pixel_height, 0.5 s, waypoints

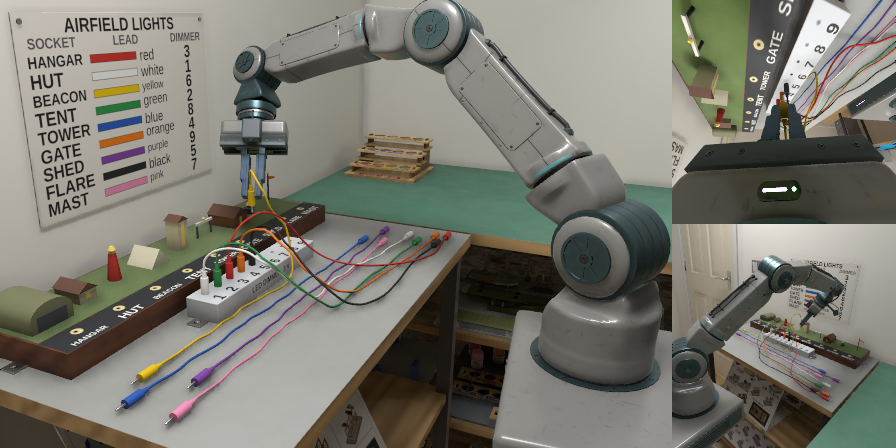R -140 286 1043, -2 84 -54, 100 0 -3, 11. Base. Camera 426, 0 31 95, 100 0 0

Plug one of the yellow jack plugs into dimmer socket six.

R259230077489497501489 B500500500
